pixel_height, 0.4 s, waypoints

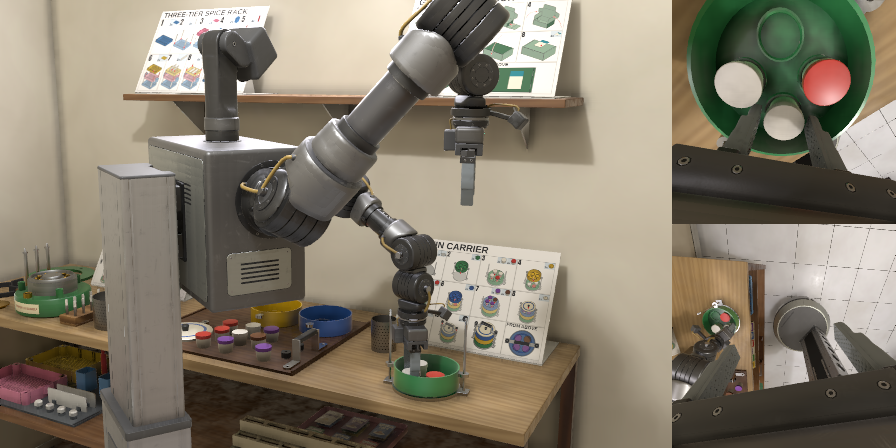R 236 200 1327, 0 100 0, -20 0 -98, 110. L 176 668 1650, 0 100 0, 14 0 -99, 51. Camera 715, 0 19 98, 100 0 0

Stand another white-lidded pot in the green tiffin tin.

R467192515 L411360073500500500500
